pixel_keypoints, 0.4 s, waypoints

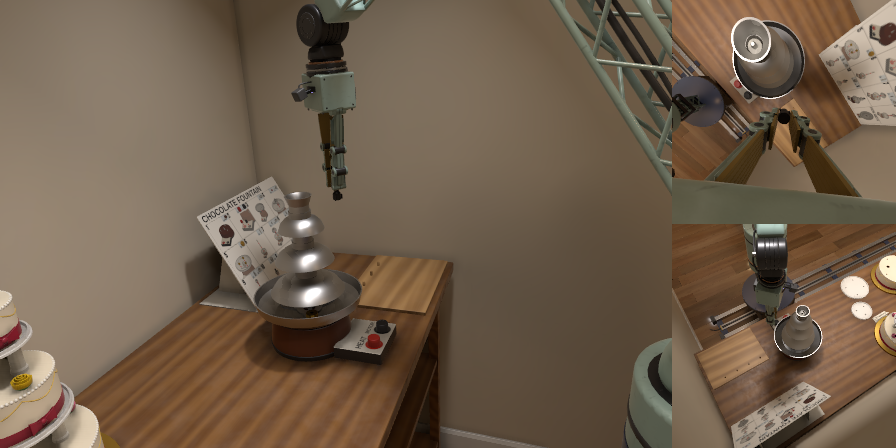R -1 -109 1204, 8 93 35, -40 -29 87, 22. Camera 665, -7 -94 -33

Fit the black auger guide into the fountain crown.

R456316396464404401460400395
